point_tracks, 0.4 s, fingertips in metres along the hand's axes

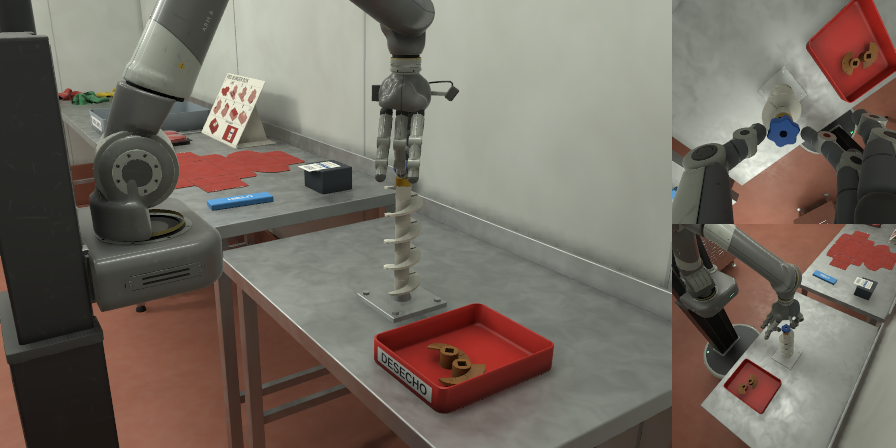R 136 -125 1248, 1 95 32, -23 31 -92, 46, tips 0 -36 176, 30 97 175, 0 33 178, -30 103 174. Camera 610, -1 -94 -33
0: (403.9, 100.6, 1.210)
1: (404.5, 157.5, 1.279)
2: (400.4, 164.6, 1.218)
3 thumb: (0.000, -0.036, 0.176)
4 index: (0.030, 0.097, 0.175)
5 middle: (0.000, 0.033, 0.178)
6 ring: (-0.030, 0.103, 0.174)

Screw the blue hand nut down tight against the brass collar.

0: (403.8, 100.7, 1.210)
1: (391.4, 158.0, 1.277)
2: (414.7, 164.3, 1.219)
3 thumb: (0.000, -0.040, 0.176)
4 index: (0.030, 0.123, 0.158)
5 middle: (0.000, 0.037, 0.178)
6 ring: (-0.030, 0.119, 0.162)
